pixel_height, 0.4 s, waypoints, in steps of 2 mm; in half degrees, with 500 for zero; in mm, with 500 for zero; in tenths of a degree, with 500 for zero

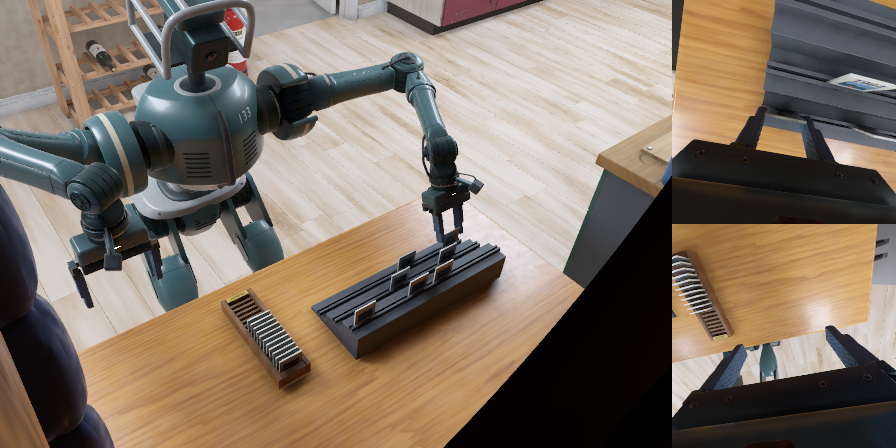R -336 767 703, 0 100 0, -82 0 -58, 110. L 306 959 1073, 20 94 -28, -82 0 -58, 49. Base. Camera 1772, 2 66 75, 100 -3 0

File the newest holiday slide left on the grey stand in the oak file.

R123284503 L435225430500500500495 B500500500
